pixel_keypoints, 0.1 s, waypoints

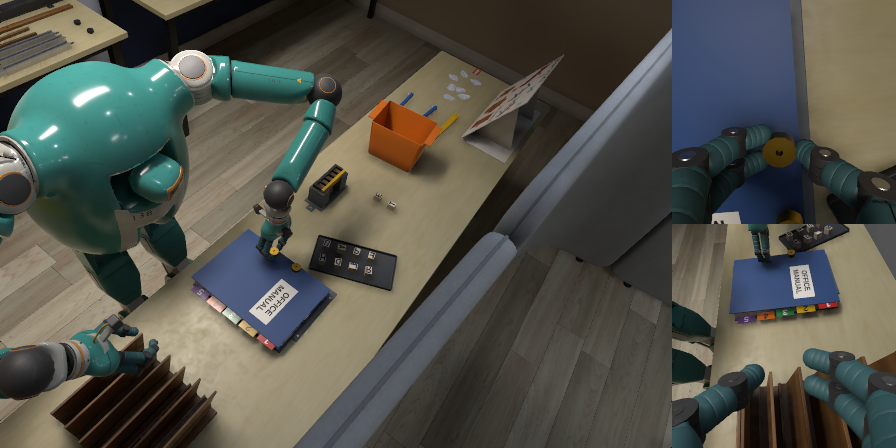R -373 221 886, 29 5 96, 76 60 -26, 29, tips 0 -24 145, 12 23 146, -12 23 146. L -172 72 1315, -14 61 78, 70 -50 51, 18, tips 0 16 146, 12 -18 147, -12 -20 147. Base. Camera 1152, 15 -60 -78

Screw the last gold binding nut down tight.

R254693500297660499312683501t500500500i500500500m500500500 L440498500442533497435540503t500495498i500508498m500507498 B500500500
